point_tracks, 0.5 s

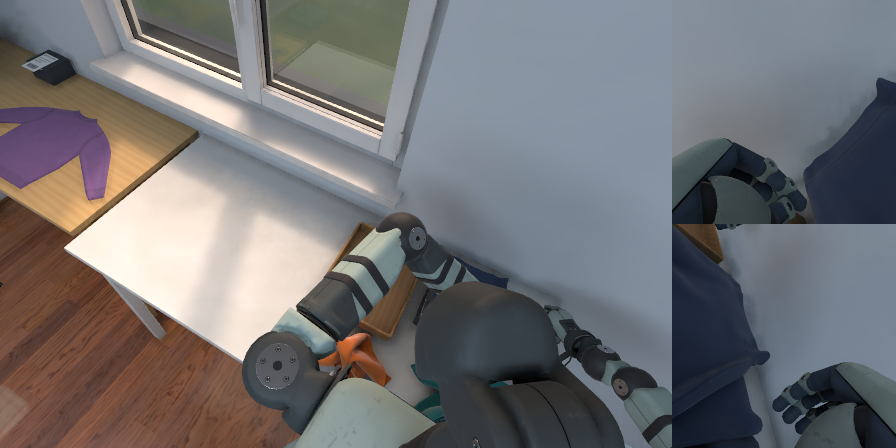R 533 265 985, 8 39 92, -8 -91 40, 41, tips 12 13 105, 18 66 106, 3 67 105, -11 67 102. L 316 160 1041, 5 36 93, -37 87 -32, 0, tips 12 -47 97, 18 -41 102, 3 -44 102, -10 -52 102. Base. Camera 1028, 7 -60 -80
0: (566.2, 319.1, 0.875)
1: (547.6, 339.2, 0.973)
2: (540.6, 314.8, 0.997)
3: (0.012, 0.013, 0.105)
4: (0.018, 0.066, 0.106)
5: (0.003, 0.067, 0.105)
6: (-0.011, 0.067, 0.102)
10: (463.7, 271.4, 0.930)
11: (451.2, 285.7, 1.038)
12: (453.2, 278.8, 1.045)
13: (0.012, -0.047, 0.097)
14: (0.018, -0.041, 0.102)
15: (0.003, -0.044, 0.102)
16: (-0.010, -0.052, 0.102)
base: (0.000, 0.000, 0.000)

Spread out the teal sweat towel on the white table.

0: (559.5, 319.9, 0.876)
1: (537.2, 344.3, 0.968)
2: (537.4, 318.3, 0.997)
3: (0.013, 0.010, 0.105)
4: (0.018, 0.069, 0.105)
5: (0.003, 0.068, 0.105)
6: (-0.011, 0.069, 0.102)
10: (463.1, 284.1, 0.911)
11: (448.1, 304.4, 1.010)
12: (448.5, 291.7, 1.026)
13: (0.013, -0.025, 0.105)
14: (0.018, -0.054, 0.105)
15: (0.003, -0.054, 0.105)
16: (-0.010, -0.054, 0.102)
